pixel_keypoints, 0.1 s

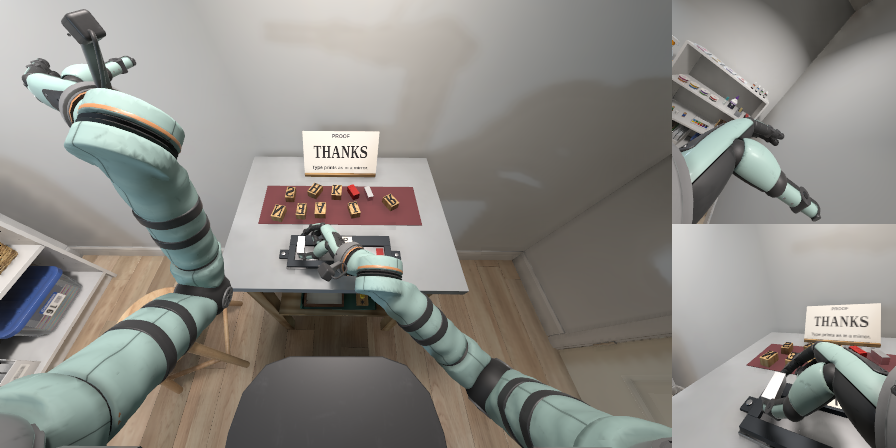R -73 46 508, -78 27 56, 1 -89 45, 22, tips 13 15 105, 13 62 105, 6 38 52. L -334 -212 300, -21 -79 57, 98 -18 12, 81, tips 13 10 103, 18 -89 104, 3 -89 105. Base. Head 0 45. Camera 500, 0 -56 -83

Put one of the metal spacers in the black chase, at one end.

R509511512466539518468523504t501519496i502482495m500500500 L206331503293258502211269502 B500500500 E500500
